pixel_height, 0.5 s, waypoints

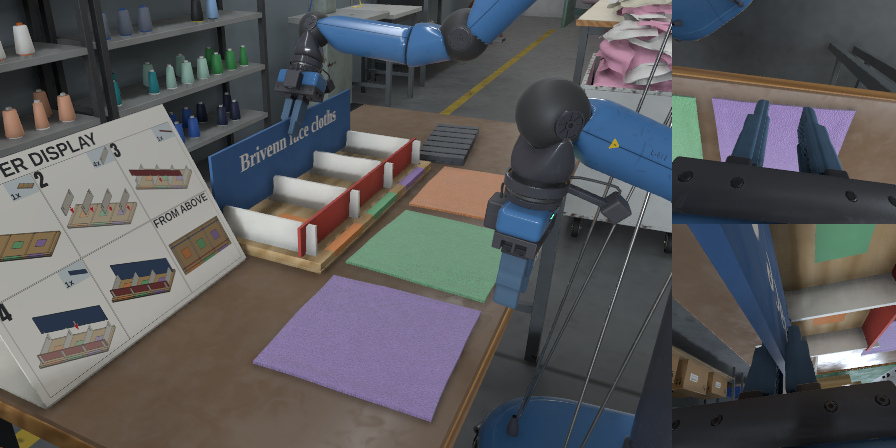R -101 376 1224, -25 84 -49, 89 0 -46, 10. L 214 398 631, -6 100 4, -52 0 -86, 30. Base. Camera 527, 0 44 90, 100 1 0

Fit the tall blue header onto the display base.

R289136135499502500490 L511287129500499499500 B500500500
